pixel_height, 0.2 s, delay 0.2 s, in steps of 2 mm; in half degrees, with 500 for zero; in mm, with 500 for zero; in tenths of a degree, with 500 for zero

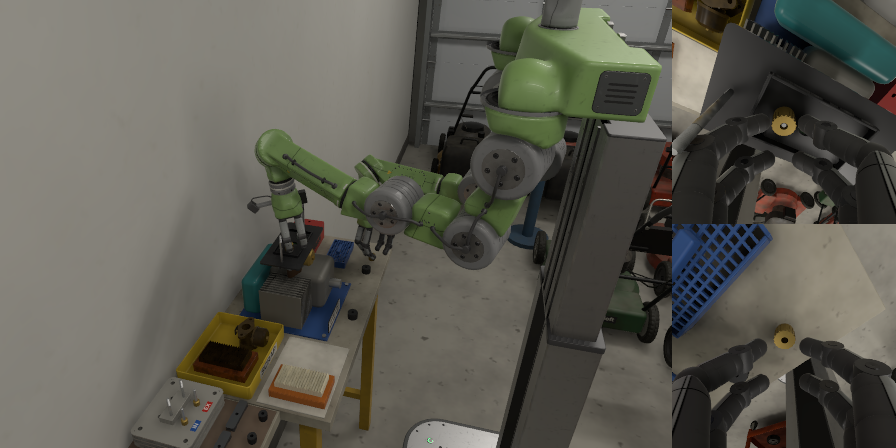R 122 871 1297, 9 99 -13, 82 0 57, 28, tips 19 -22 147, 18 22 147, -18 22 147, -18 -22 147. L -97 696 1077, 15 99 3, -19 0 98, 24, tips 19 19 146, 18 -20 146, -18 -16 145, -18 16 145. Base. Camera 1771, 0 51 86, 100 0 0

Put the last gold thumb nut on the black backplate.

R375255441500500500490t500507500i500492500m500493500r500508500 L295241537500500500501t500501501i500500500m500496501r500504501 B500500500
